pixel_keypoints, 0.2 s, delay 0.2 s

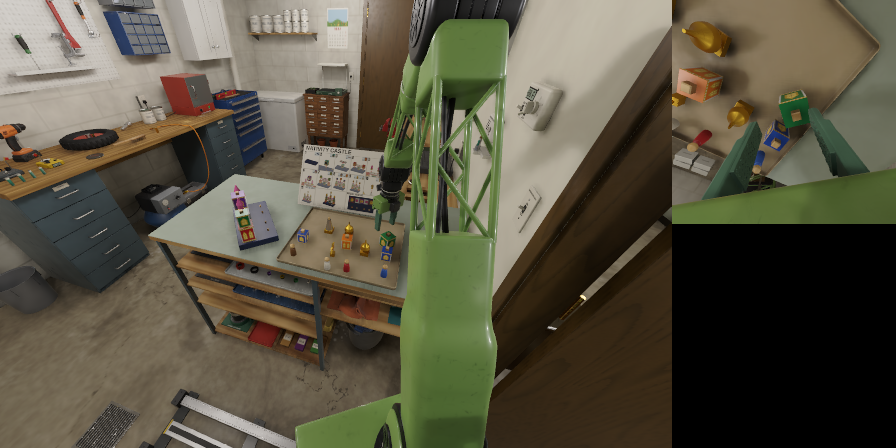R 190 7 941, 0 79 62, 86 -32 41, 62. Base. Head -14 38. Camera 691, 0 -79 -61

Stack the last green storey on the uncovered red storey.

R556470512544513511559503511 B500500500 E500500
